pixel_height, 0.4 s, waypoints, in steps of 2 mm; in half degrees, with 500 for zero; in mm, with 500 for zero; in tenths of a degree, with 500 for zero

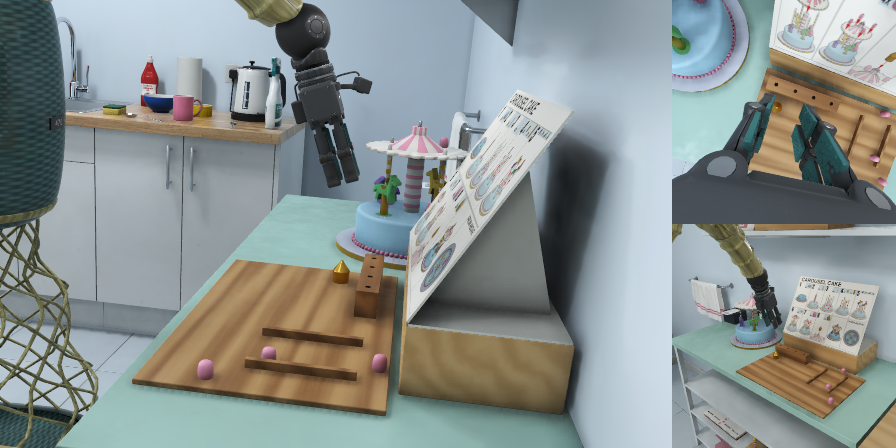R 25 201 1123, 34 94 -2, -7 1 -100, 35. Base. Camera 1244, 2 25 97, 100 -8 0

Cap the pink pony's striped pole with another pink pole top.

R306213499499525500500 B500500500
